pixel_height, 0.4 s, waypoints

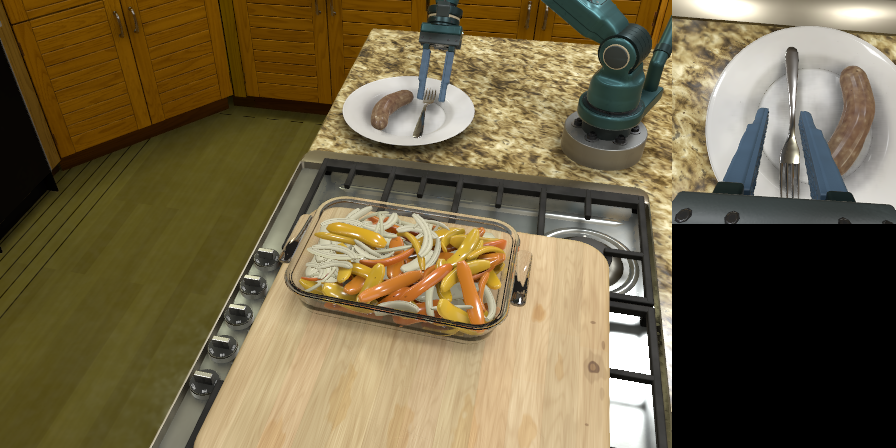R 158 720 1229, -19 79 -59, -95 -1 30, 32. Camera 770, -3 65 76, 100 5 0

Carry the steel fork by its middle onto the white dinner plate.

R450057115501501501500
